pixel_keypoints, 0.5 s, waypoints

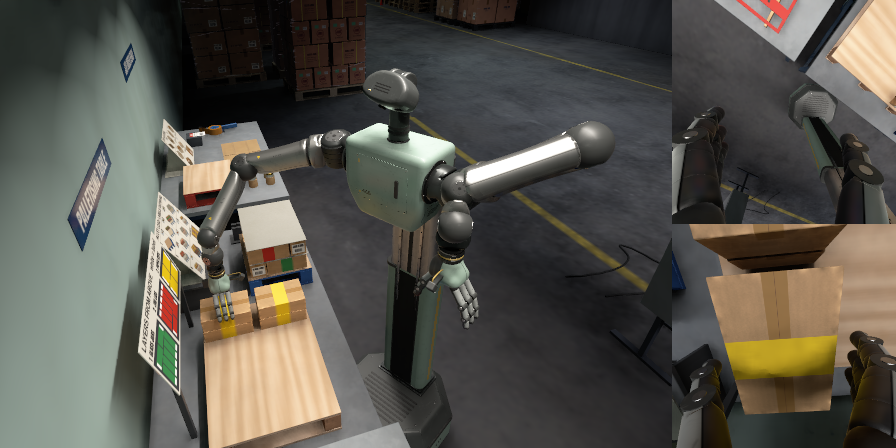R -431 307 1642, 4 83 55, 29 52 -81, 126, tips 0 -82 142, 23 79 143, 0 80 144, -23 79 143. L 267 198 1056, 3 83 55, -73 -35 58, 126, tips 0 76 145, 23 -74 147, 0 -74 147, -23 -74 147. Base. Camera 1364, -3 -84 -55

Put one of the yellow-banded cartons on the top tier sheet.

R384588507t500501500i500501500m500500499r500500500 L611561500581598500632638500 B500500500
